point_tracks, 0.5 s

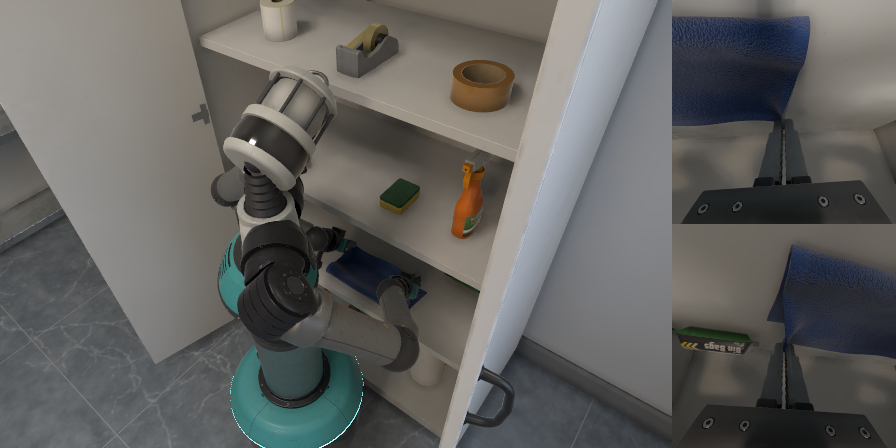R 233 167 1405, 43 -2 90, -86 -32 40, 3. L 49 62 1526, 46 9 88, -81 -37 46, 3. Camera 1170, -4 -72 -70
0: (402.4, 285.6, 1.297)
1: (418.4, 281.5, 1.401)
2: (411.0, 278.5, 1.410)
10: (332.9, 240.2, 1.420)
11: (347.3, 241.0, 1.531)
12: (353.4, 243.9, 1.521)

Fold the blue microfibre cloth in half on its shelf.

0: (403.7, 289.0, 1.322)
1: (419.3, 286.4, 1.426)
2: (411.4, 283.2, 1.436)
10: (335.7, 244.4, 1.444)
11: (348.7, 246.2, 1.557)
12: (355.3, 249.3, 1.545)
